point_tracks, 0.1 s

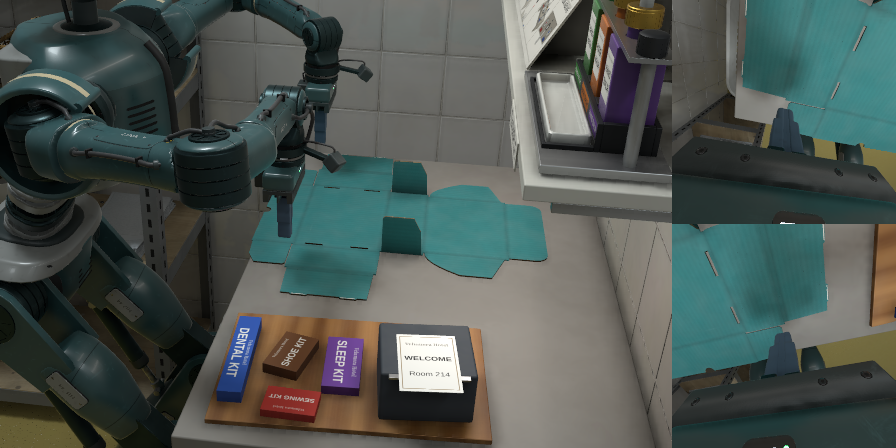R -82 8 1419, -2 88 47, -14 46 -87, 0. L -31 -172 1757, -3 88 47, -13 46 -88, 0. Base. Camera 1555, 2 -88 -48
0: (283.4, 159.3, 1.362)
1: (285.3, 224.8, 1.427)
2: (282.9, 230.7, 1.410)
10: (320.5, 78.6, 1.701)
11: (318.6, 138.4, 1.748)
12: (320.0, 134.6, 1.766)
base: (0.000, 0.000, 0.000)

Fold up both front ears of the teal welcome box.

0: (271.9, 165.7, 1.361)
1: (274.0, 230.9, 1.426)
2: (271.4, 236.9, 1.408)
10: (312.5, 80.8, 1.713)
11: (310.6, 140.1, 1.761)
12: (312.1, 136.3, 1.778)
